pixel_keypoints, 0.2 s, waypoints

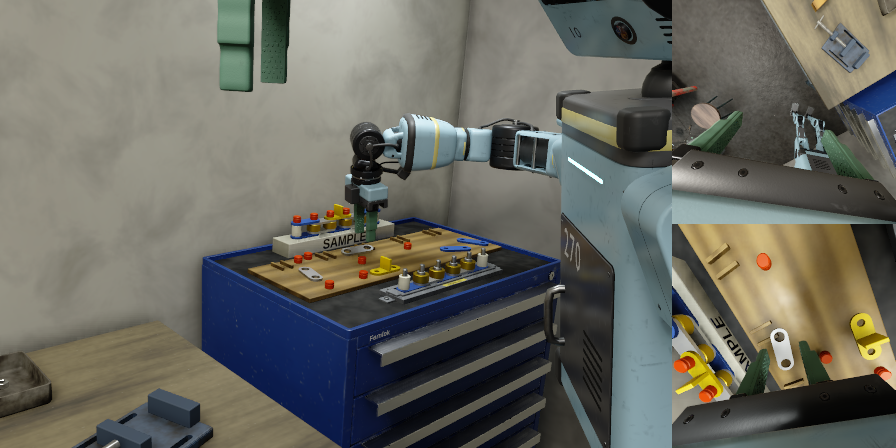R 65 17 1479, -1 92 39, 44 35 -83, 42. L -57 -113 485, -5 96 26, 11 -25 96, 110. Base. Camera 1418, 6 -96 -26

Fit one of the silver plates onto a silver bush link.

R522439504514507504527523504 L427084499 B500500500
